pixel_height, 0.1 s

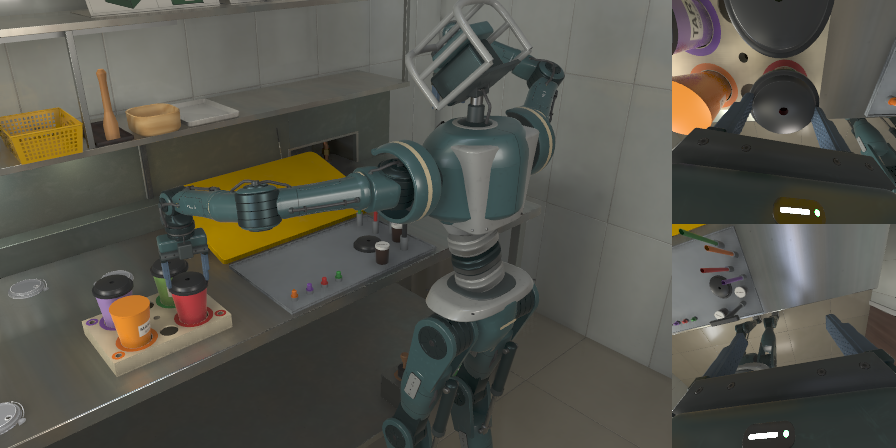R 341 468 1850, 0 100 0, 78 0 63, 110. L -381 752 1285, 0 100 0, 92 0 40, 80. Base. Camera 902, -1 43 90, 100 2 0

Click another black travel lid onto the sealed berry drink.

R448101434500500500500 L186276153499500500495 B500500500
